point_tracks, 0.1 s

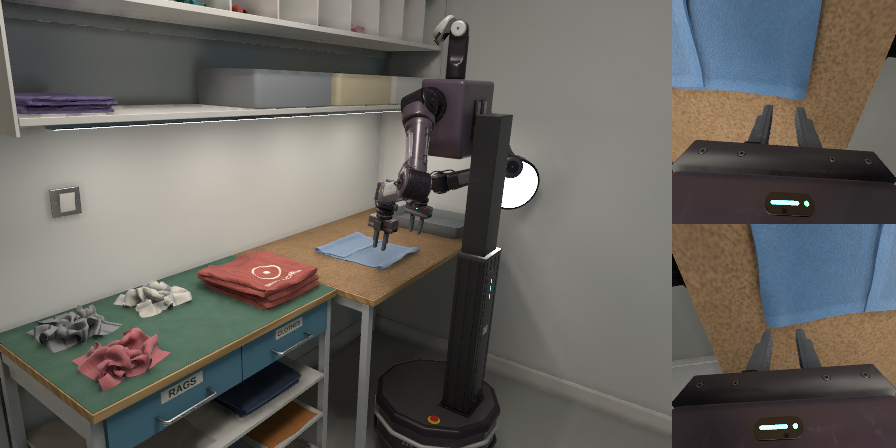R 348 28 2186, -12 93 34, -80 -29 53, 30. L 172 86 1960, -12 93 34, 79 30 -53, 29. Base. Camera 1517, 3 -96 -28
0: (418.8, 203.6, 2.145)
1: (419.0, 231.1, 2.173)
2: (409.1, 227.7, 2.199)
10: (383.2, 216.4, 1.919)
11: (383.7, 246.9, 1.947)
12: (373.3, 242.9, 1.973)
base: (0.000, 0.000, 0.000)

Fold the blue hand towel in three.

0: (418.6, 203.3, 2.146)
1: (419.4, 230.9, 2.171)
2: (409.4, 227.8, 2.198)
10: (383.4, 216.4, 1.918)
11: (384.7, 247.1, 1.943)
12: (373.7, 243.1, 1.971)
